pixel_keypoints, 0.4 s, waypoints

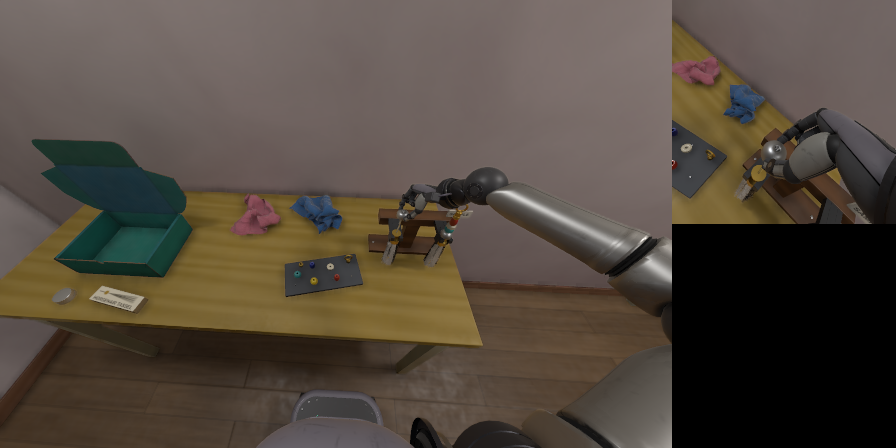R 179 -31 587, -40 65 65, -17 -75 64, 14, tips 13 21 104, 12 58 105, 5 38 53, -9 35 47. Base. Camera 694, 0 -65 -76

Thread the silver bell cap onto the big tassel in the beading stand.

R591454576564504575561496557t500511497i501488497m500500501r500500501 B500500500
